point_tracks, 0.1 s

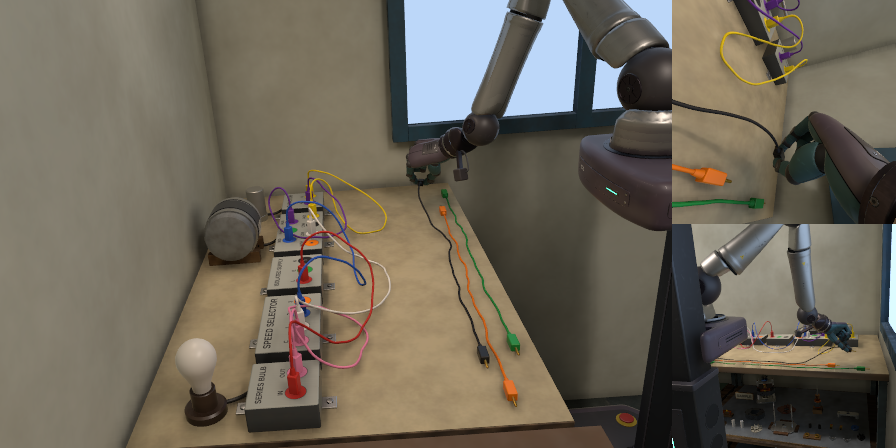R 207 -107 1490, 6 49 87, -98 -14 15, 2, tips 15 34 124, 16 58 125, 6 44 64, -10 41 57, -21 40 52. Base. Camera 580, -8 -91 -40
0: (422.9, 150.1, 1.386)
1: (424.1, 180.0, 1.489)
2: (415.0, 178.8, 1.492)
3: (0.015, 0.034, 0.124)
4: (0.016, 0.058, 0.125)
5: (0.006, 0.044, 0.064)
6: (-0.010, 0.041, 0.057)
7: (-0.021, 0.040, 0.052)
base: (0.000, 0.000, 0.000)

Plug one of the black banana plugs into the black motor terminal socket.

0: (413.5, 138.4, 1.366)
1: (413.5, 175.4, 1.459)
2: (405.5, 173.2, 1.464)
3: (0.017, 0.046, 0.120)
4: (0.018, 0.045, 0.121)
5: (0.006, 0.045, 0.062)
6: (-0.011, 0.042, 0.056)
7: (-0.021, 0.041, 0.052)
